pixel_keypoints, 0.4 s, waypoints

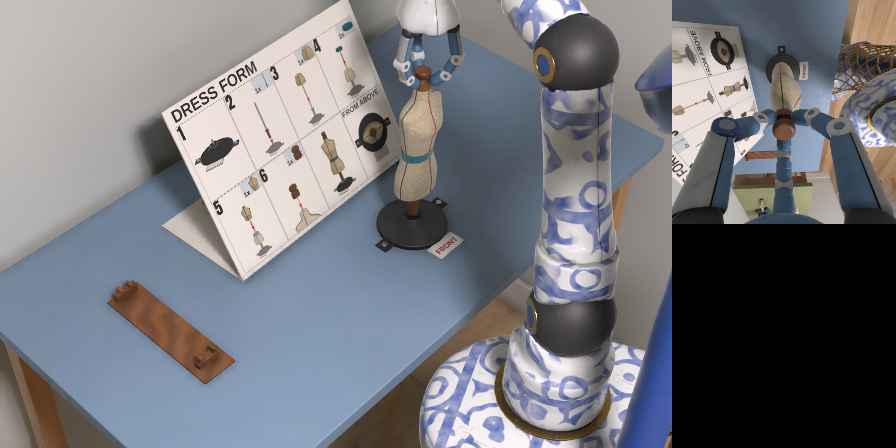R 129 -222 1625, -1 73 68, 24 66 -71, 21, tips 0 -19 147, 16 9 146, -16 9 147. Base. Camera 1288, 0 -72 -70

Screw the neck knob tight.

R591172500583270496587282504t500506497i493496497m508495496 B500500500
